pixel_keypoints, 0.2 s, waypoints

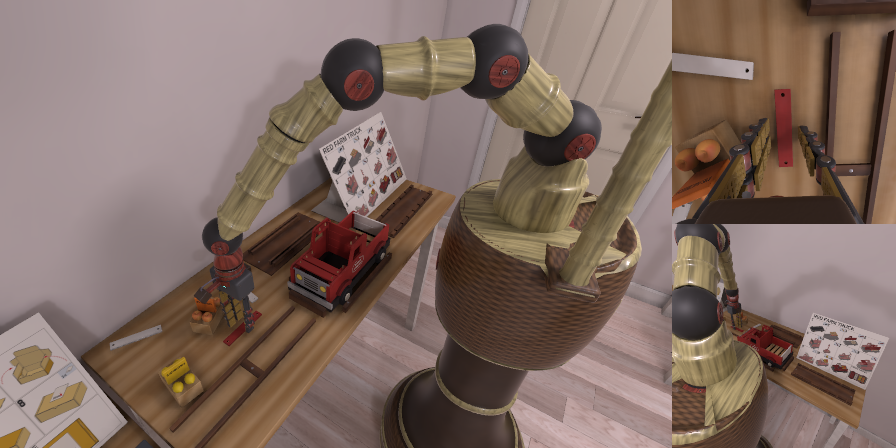R -241 246 942, -1 80 60, 83 34 -44, 38. Base. Camera 799, 1 -80 -60

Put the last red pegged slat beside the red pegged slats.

R399598507398638506415653506 B500500500
